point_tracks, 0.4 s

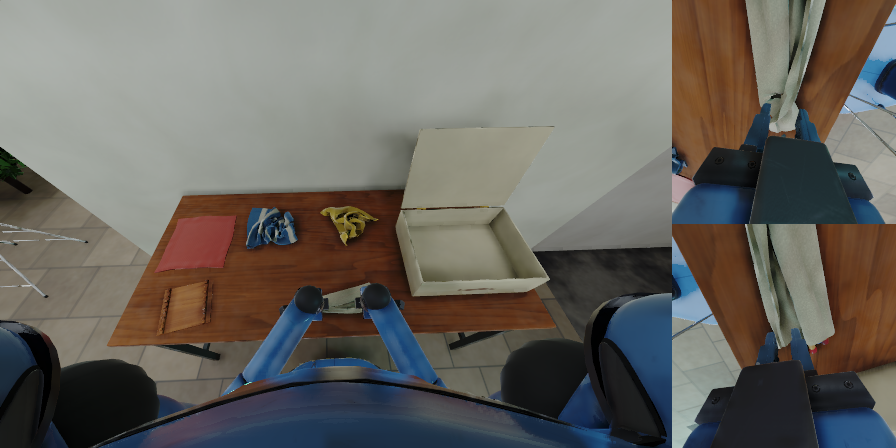R 107 293 807, -1 42 91, -7 -90 42, 22. L -66 296 797, 3 42 91, 4 90 -42, 37. Base. Camera 874, 0 -60 -80
0: (369.6, 300.5, 0.699)
1: (365.4, 310.4, 0.799)
2: (364.0, 298.1, 0.816)
10: (312.4, 302.8, 0.688)
11: (316.4, 314.9, 0.785)
12: (316.3, 297.8, 0.809)
base: (0.000, 0.000, 0.000)

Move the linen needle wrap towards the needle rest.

0: (377.0, 281.7, 0.690)
1: (373.4, 298.3, 0.783)
2: (369.0, 281.3, 0.810)
10: (292.8, 295.2, 0.666)
11: (304.3, 313.5, 0.752)
12: (304.2, 289.3, 0.789)
